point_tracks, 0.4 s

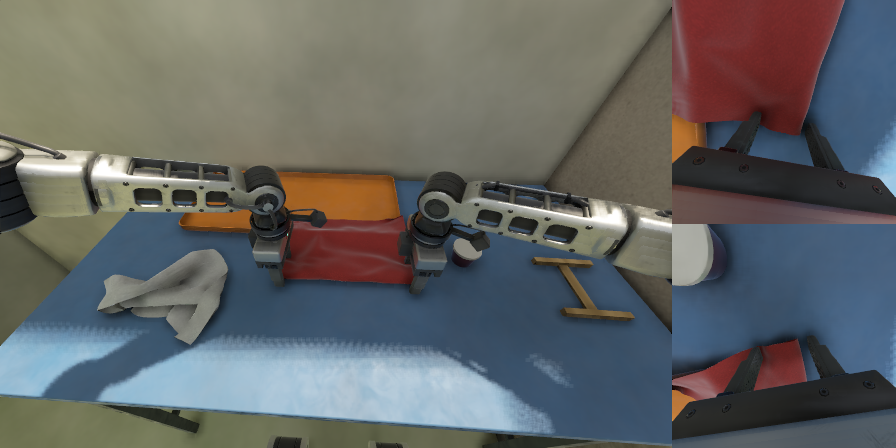R 162 105 535, 0 70 71, -6 71 -70, 63. L -115 93 547, 0 70 71, -6 71 -70, 62. Base. Camera 466, 0 -71 -71
0: (426.1, 234.6, 0.450)
1: (408.8, 256.6, 0.564)
2: (414.8, 290.2, 0.506)
10: (272.0, 227.9, 0.461)
11: (277.7, 282.7, 0.518)
12: (285.7, 250.9, 0.576)
base: (0.000, 0.000, 0.000)

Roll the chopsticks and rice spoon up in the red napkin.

0: (423.5, 234.1, 0.451)
1: (408.6, 265.2, 0.549)
2: (410.7, 279.8, 0.523)
10: (274.0, 228.1, 0.463)
11: (282.1, 272.2, 0.538)
12: (285.1, 260.9, 0.559)
